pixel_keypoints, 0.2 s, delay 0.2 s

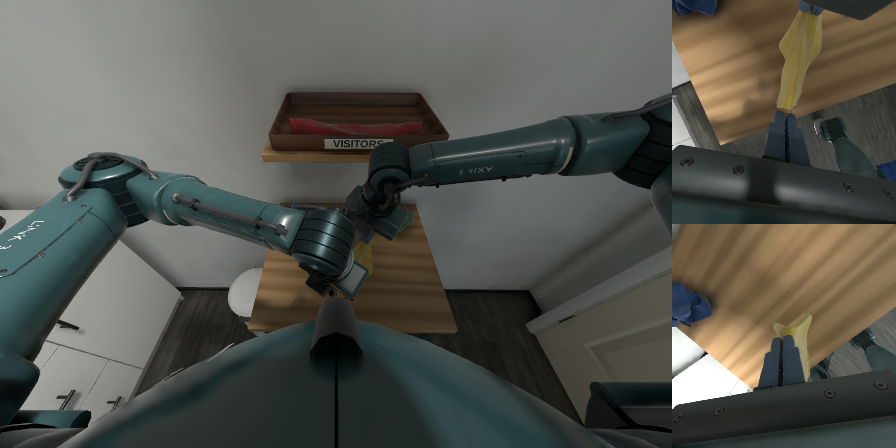R 69 29 513, -5 53 84, 82 51 -27, 2. L -3 107 442, 5 41 91, 82 50 -27, 2. Base. Head 0 48. Camera 596, 0 -67 -74

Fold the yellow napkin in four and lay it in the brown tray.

R555466409534510435544522426 L491540434503577446492562455 B500500500 E501500
